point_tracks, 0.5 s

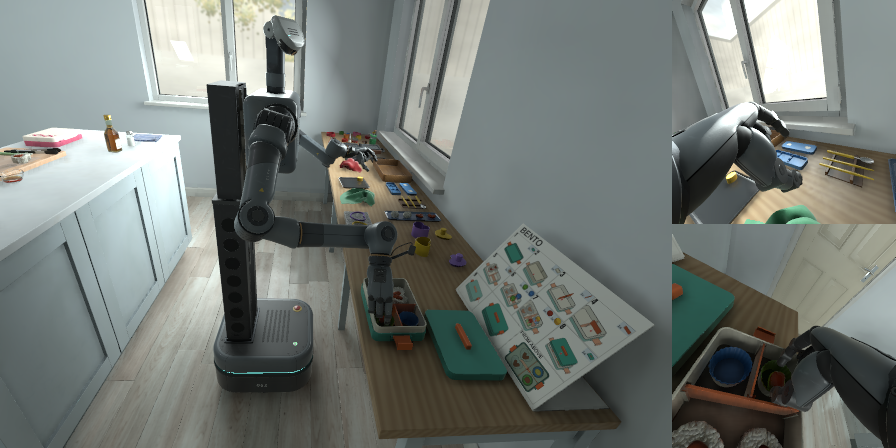R 133 251 888, 3 90 44, -16 44 -88, 19, tips 16 22 123, 26 71 125, 6 44 75, -13 40 67. L 176 -306 1627, 61 68 40, -52 73 -45, 37, tips 17 -9 124, 27 -83 125, 6 -44 74, -13 -40 67. Base. Camera 669, 8 -88 -46
0: (384.4, 277.6, 0.835)
1: (382.9, 308.3, 0.905)
2: (382.5, 317.9, 0.871)
3: (0.016, 0.022, 0.123)
4: (0.026, 0.071, 0.125)
5: (0.006, 0.044, 0.075)
6: (-0.013, 0.040, 0.067)
10: (355.7, 144.7, 1.579)
11: (366.8, 166.7, 1.614)
12: (372.0, 159.5, 1.640)
13: (0.017, -0.009, 0.124)
14: (0.027, -0.083, 0.125)
15: (0.006, -0.044, 0.074)
16: (-0.013, -0.040, 0.067)
base: (0.000, 0.000, 0.000)

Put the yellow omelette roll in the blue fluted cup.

0: (384.7, 275.7, 0.832)
1: (383.3, 306.5, 0.903)
2: (382.9, 316.3, 0.867)
4: (0.025, 0.071, 0.125)
5: (0.006, 0.044, 0.074)
13: (0.016, -0.009, 0.124)
16: (-0.013, -0.040, 0.066)
